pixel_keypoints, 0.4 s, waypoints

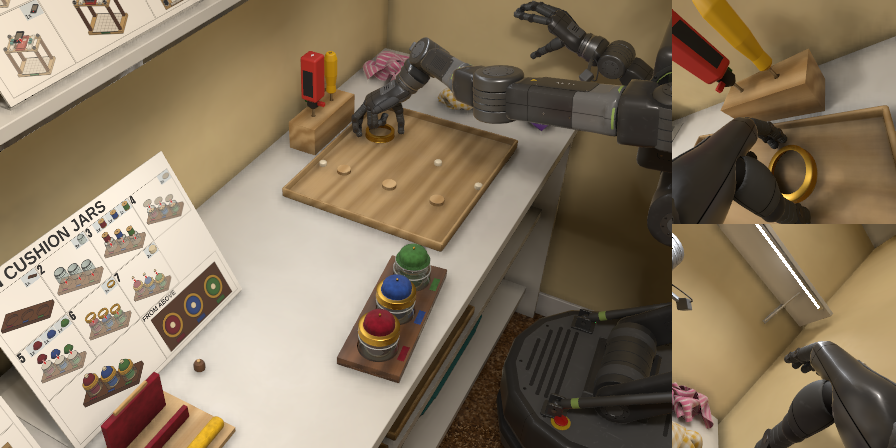R 470 -466 1924, -70 -5 72, -43 -77 -47, 96, tips 15 -12 123, 21 106 124, 4 106 125, -13 107 122, -28 104 102. L 106 -227 1883, 0 78 63, 100 -2 2, 85, tips 15 3 124, 24 -97 126, 6 -97 125, -10 -40 66, -21 -39 59. Base. Camera 1025, 0 -78 -63

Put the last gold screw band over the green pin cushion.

R733207500696247500681185500t500500500i500500500r500500500 L544293501562358501522359501t500497500i500503500m500503500l500500500 B500500500
